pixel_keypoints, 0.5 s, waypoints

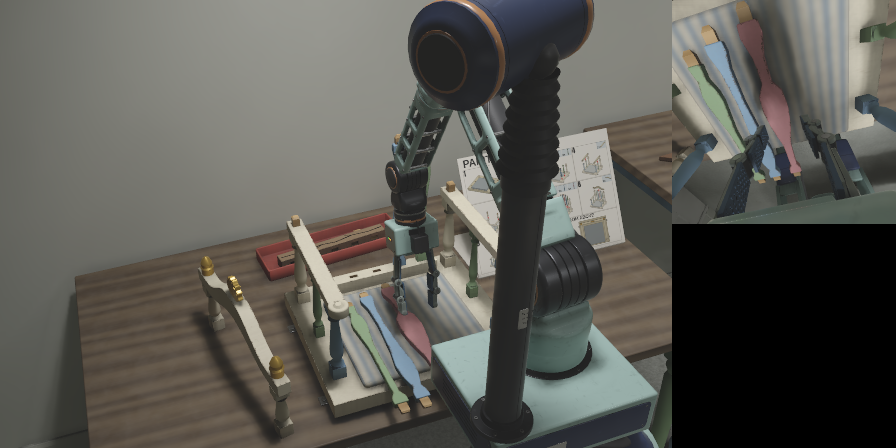R 171 160 1652, 11 92 36, 95 -21 24, 55. Base. Camera 1169, -5 -83 -56

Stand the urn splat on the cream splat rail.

R572560507565648491598636491
